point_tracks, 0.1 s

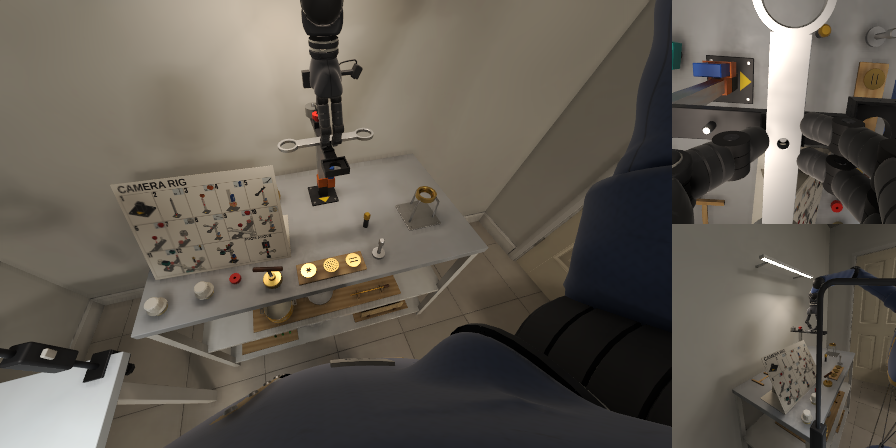R -23 -236 598, 1 63 78, 26 75 -61, 22, tips 0 -23 176, 15 21 177, -15 21 178. Base. Camera 660, 0 -62 -78
0: (324.3, 84.8, 0.504)
1: (324.5, 130.7, 0.610)
2: (328.1, 138.7, 0.585)
3: (0.000, -0.023, 0.176)
4: (0.015, 0.021, 0.177)
5: (-0.015, 0.021, 0.178)
base: (0.000, 0.000, 0.000)

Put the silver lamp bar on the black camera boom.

0: (324.4, 87.6, 0.508)
1: (325.2, 134.0, 0.610)
2: (327.5, 139.2, 0.594)
3: (0.000, -0.002, 0.167)
4: (0.015, 0.004, 0.171)
5: (-0.015, 0.003, 0.171)
